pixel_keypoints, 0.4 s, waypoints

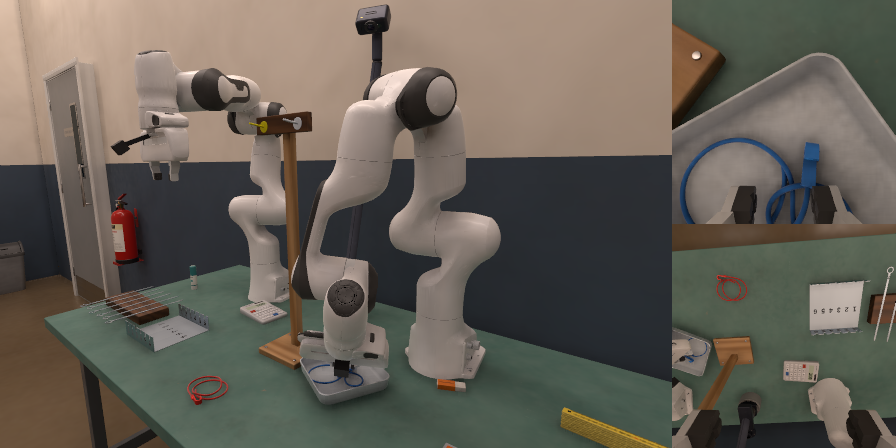R -417 -118 912, 2 98 17, -72 -11 68, 80. L 18 330 887, 0 70 71, 99 10 -10, 35. Camera 515, -2 -98 -17

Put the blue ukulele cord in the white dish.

R325351500 L499617477511662480487657480
